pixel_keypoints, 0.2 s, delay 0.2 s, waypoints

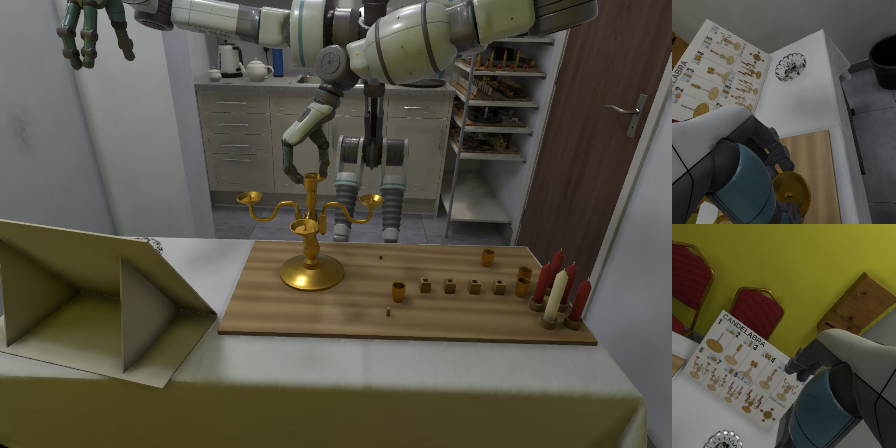R -470 -347 834, -1 89 46, -16 45 -88, 119, tips 21 -14 152, 30 130 154, 6 130 155. L -61 -124 1000, 20 86 46, 89 -36 28, 35, tips 20 -28 153, 34 -84 154, 8 -83 153. Base. Camera 565, 1 -89 -46

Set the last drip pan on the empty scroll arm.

R257150500293244500249252499i500500500m500500500 L463353500487416502461430498t501509499i500490501m500490500 B500500500
